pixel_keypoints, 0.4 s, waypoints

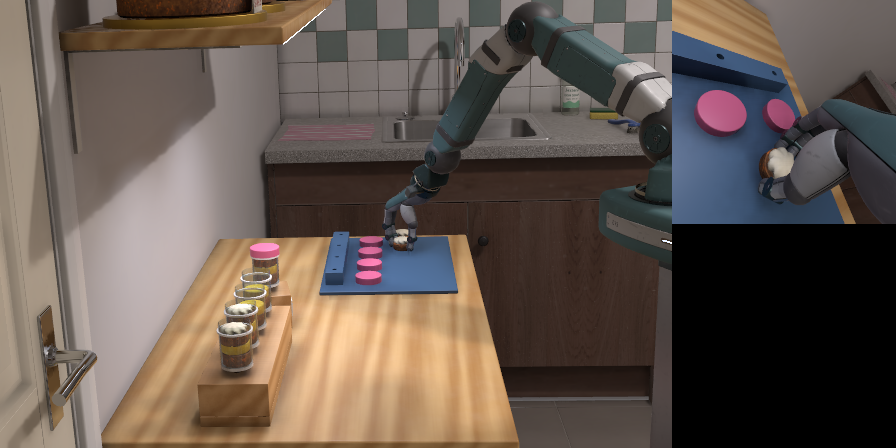R 145 40 2197, 4 96 26, -64 -18 75, 36, tips 16 21 125, 21 71 126, 4 71 126. Base. Camera 643, -3 -96 -26

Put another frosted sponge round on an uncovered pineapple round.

R562438497570520500558515494t500506499i500497499m500498499 B500500500
